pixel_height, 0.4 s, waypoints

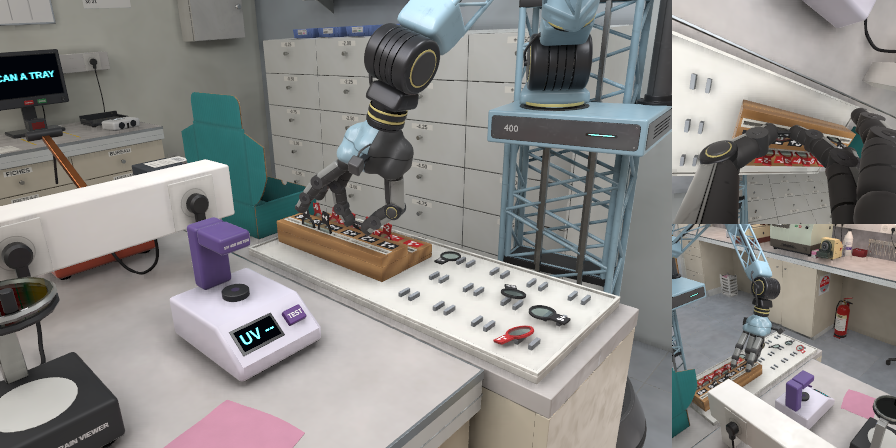R 23 314 860, -25 95 21, -85 -32 43, 13, tips 0 -20 175, 30 96 176, 0 17 178, -30 96 176. Camera 430, -2 35 94, 100 5 0

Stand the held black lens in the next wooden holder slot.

R351206128460507530488t500507498i500499500m500489496r500499500
